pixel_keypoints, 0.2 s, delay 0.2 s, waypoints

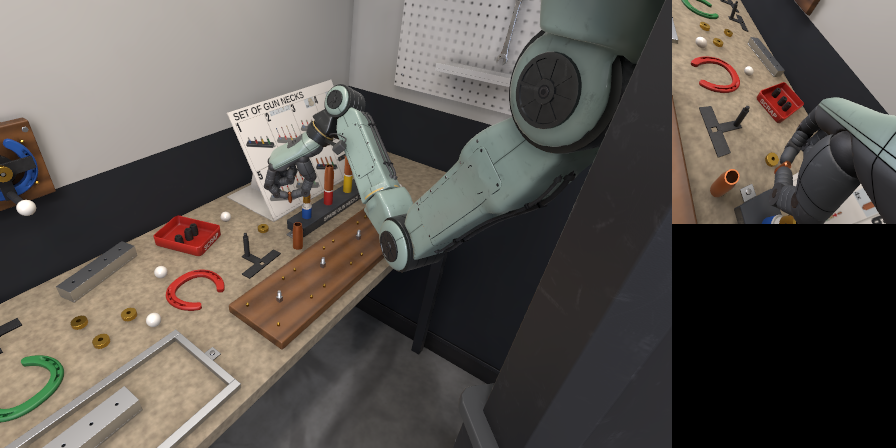R -113 -63 1007, -5 82 57, -100 -3 -4, 0, tips 22 43 128, 25 66 131, 8 54 76, -13 51 67. Base. Camera 644, 5 -82 -57

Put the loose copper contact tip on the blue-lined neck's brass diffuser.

R467377529472442530461444523t501506497i501493497m500500500r500500500 B500500499
